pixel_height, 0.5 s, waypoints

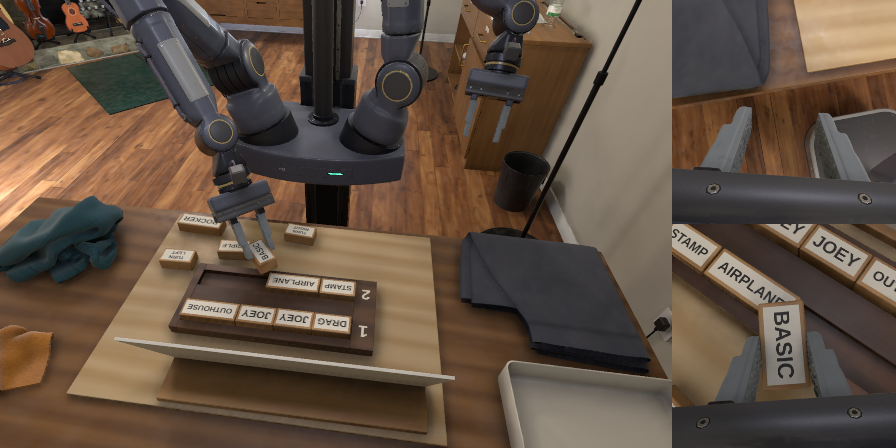R -139 539 510, 33 80 -51, -84 0 -55, 35. L 312 399 714, -19 86 -48, -93 0 37, 50. Base. Camera 629, 1 68 73, 100 -2 0

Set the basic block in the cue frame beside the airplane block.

R250254089501453501465 L481133230 B500500500
